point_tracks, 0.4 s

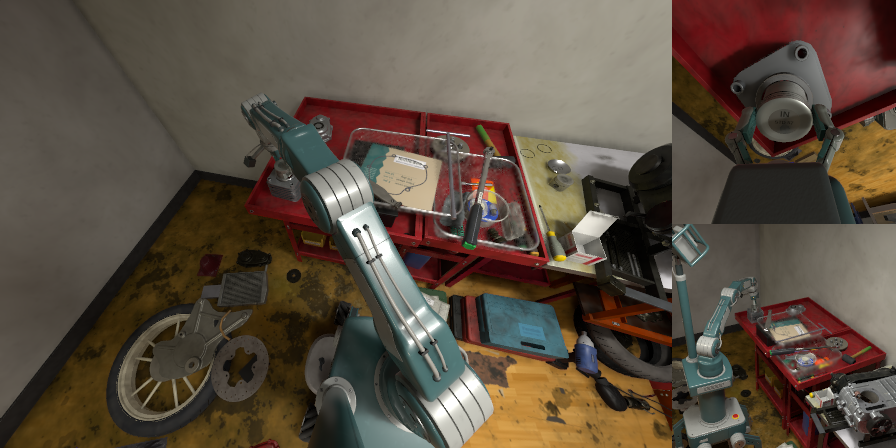R -170 -194 738, 10 42 90, 75 56 -35, 56. Base. Head 18 58. Camera 1468, 0 -53 -85
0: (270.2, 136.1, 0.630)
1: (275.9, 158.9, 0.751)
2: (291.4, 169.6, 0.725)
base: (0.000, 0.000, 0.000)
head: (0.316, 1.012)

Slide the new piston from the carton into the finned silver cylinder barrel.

0: (274.3, 135.6, 0.637)
1: (278.1, 160.0, 0.755)
2: (291.7, 169.5, 0.733)
